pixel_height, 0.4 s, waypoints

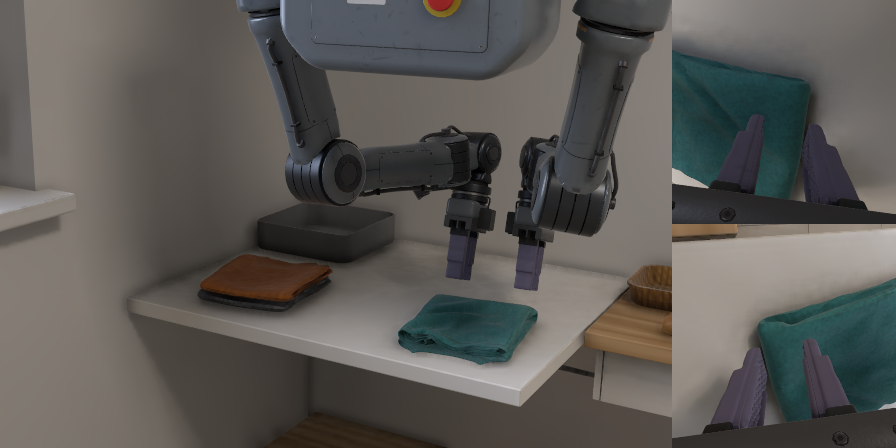R 327 533 1640, -13 95 -27, -41 -30 -86, 33. L 218 532 1687, -13 95 -27, 41 31 86, 35. Base. Camera 603, 0 26 97, 100 -1 0

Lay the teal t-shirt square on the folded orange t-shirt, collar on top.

R523309021500500500500 L454298023500500500500 B500500500
